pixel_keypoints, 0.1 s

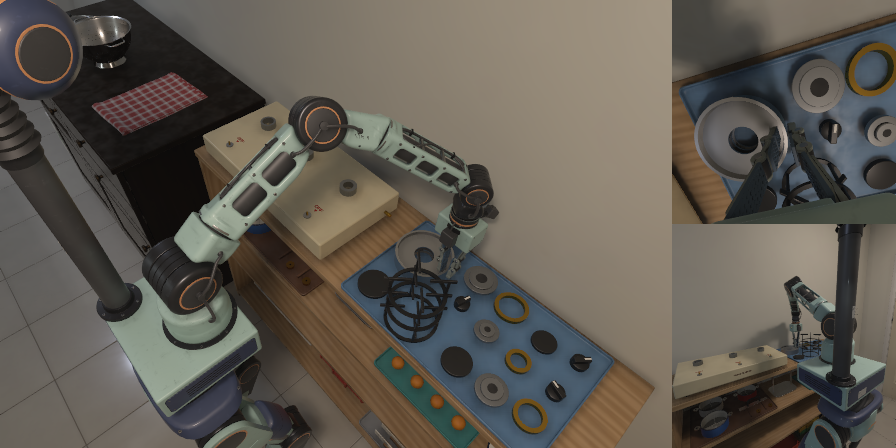R 277 107 1134, -1 66 75, 65 58 -49, 16. Base. Camera 980, 1 -65 -76

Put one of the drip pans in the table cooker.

R620517500606559497613566503 B500500500
